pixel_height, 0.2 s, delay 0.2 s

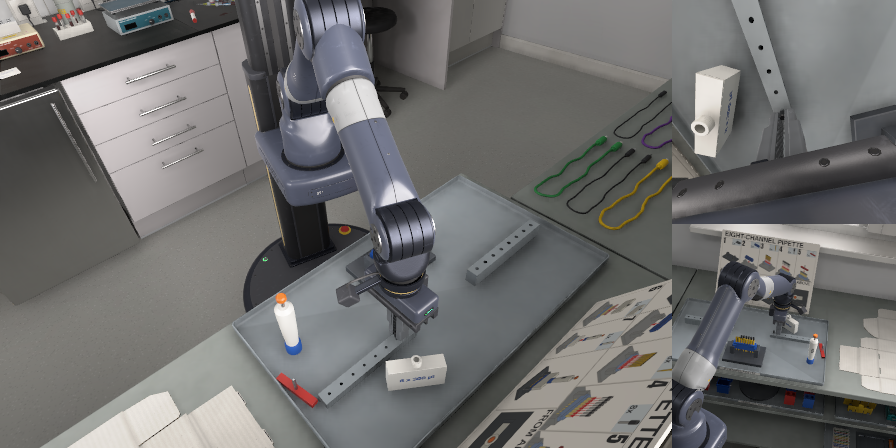R 53 628 420, 0 100 1, -63 -1 78, 6. Base. Camera 669, -5 68 73, 100 8 0

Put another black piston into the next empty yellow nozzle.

R399295094500500500494
